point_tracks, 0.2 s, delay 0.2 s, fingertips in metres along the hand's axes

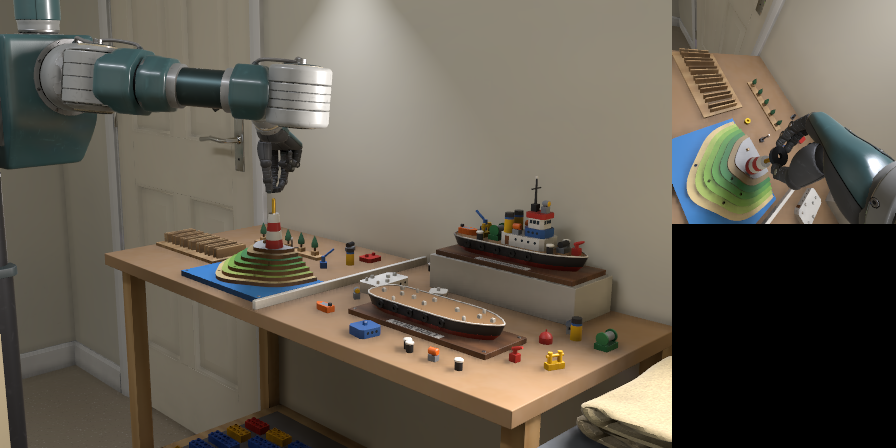R -129 -81 1679, -1 98 20, 30 -18 93, 25, tips 15 26 124, 24 66 125, 6 65 125, -10 42 56, -22 42 51. Base. Camera 1279, 0 -98 -21
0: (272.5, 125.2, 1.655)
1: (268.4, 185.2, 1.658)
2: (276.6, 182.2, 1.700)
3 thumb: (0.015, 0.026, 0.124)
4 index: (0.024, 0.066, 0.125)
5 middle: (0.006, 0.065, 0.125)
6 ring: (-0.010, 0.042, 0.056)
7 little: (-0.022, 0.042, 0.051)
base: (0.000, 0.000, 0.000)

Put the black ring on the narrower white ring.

0: (271.2, 132.7, 1.655)
1: (270.1, 192.2, 1.667)
2: (275.5, 189.7, 1.695)
3 thumb: (0.016, 0.040, 0.121)
4 index: (0.023, 0.059, 0.123)
5 middle: (0.006, 0.058, 0.123)
7 little: (-0.021, 0.042, 0.051)
